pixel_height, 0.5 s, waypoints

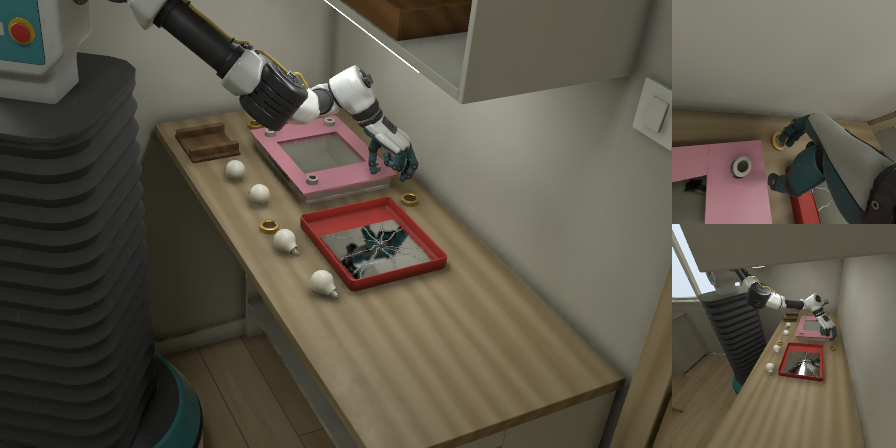R 174 966 1682, -4 100 1, 98 4 -19, 51, tips 15 14 125, 24 80 126, 6 80 126, -10 40 66, -21 39 60. Base. Camera 1033, 3 55 83, 100 -6 0

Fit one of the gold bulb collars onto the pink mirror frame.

R411182049499516496504t500498500i500501500m500501500r500500500l500500500 B500500500
